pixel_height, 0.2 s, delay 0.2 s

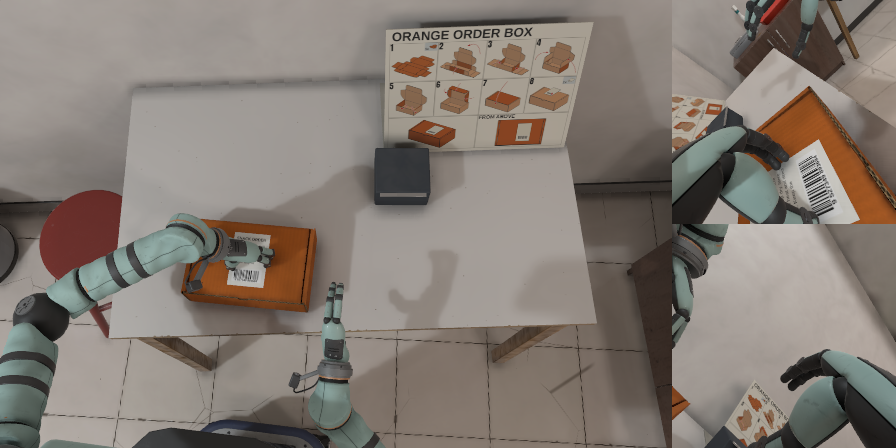R -31 1180 271, 9 42 90, 4 -91 42, 67, tips 12 -1 104, 18 79 105, 4 79 105. L -210 1235 360, -5 100 0, -99 -5 -16, 56, tips 12 -4 105, 18 -73 105, 3 -73 104. Base. Camera 1326, -2 94 34, 100 3 0

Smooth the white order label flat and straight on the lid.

R335299146500500500499t500500500i500500500m500500500 L237257126498496502501t500499500i500500500m500498502 B500500500
